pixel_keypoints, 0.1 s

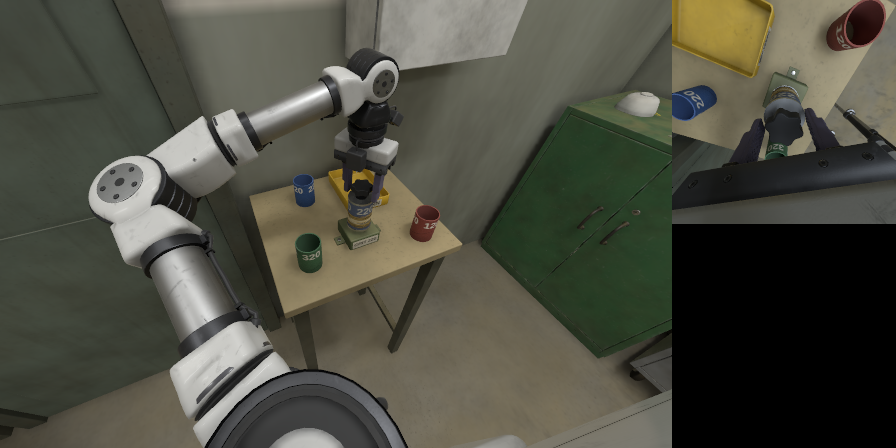R 55 -73 559, 0 68 73, 85 39 -37, 56. Camera 499, 0 -69 -72

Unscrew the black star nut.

R529372500516444488532453512
